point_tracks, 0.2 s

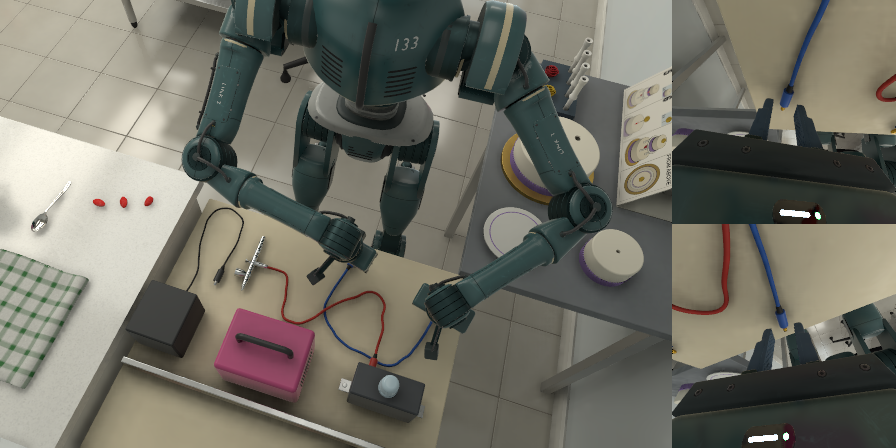R 37 69 1134, 14 20 97, -84 -49 22, 29. L 220 180 1092, 14 19 97, -85 -49 22, 30. Base. Camera 1071, 4 -48 -88
0: (345.5, 245.6, 1.018)
1: (361.6, 260.1, 1.129)
2: (342.6, 248.8, 1.140)
10: (442.9, 306.8, 0.975)
11: (428.8, 302.4, 1.097)
12: (450.1, 315.0, 1.086)
base: (0.000, 0.000, 0.000)

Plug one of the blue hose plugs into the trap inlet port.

0: (345.3, 245.8, 1.020)
1: (361.4, 260.4, 1.131)
2: (342.4, 249.1, 1.142)
10: (442.7, 307.0, 0.977)
11: (428.6, 302.7, 1.099)
12: (449.9, 315.2, 1.088)
